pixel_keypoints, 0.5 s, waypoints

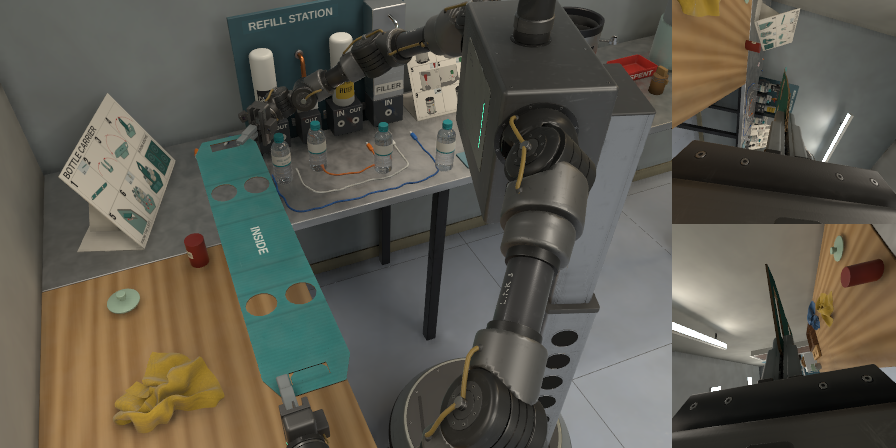R -248 -216 1589, -43 63 -65, 4 73 68, 2. L -89 273 1024, -33 -59 73, -6 -76 -64, 2. Base. Camera 1144, -5 -75 -66

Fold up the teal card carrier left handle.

R433358479411407499411411497 L457775533442720558444732548 B500500500
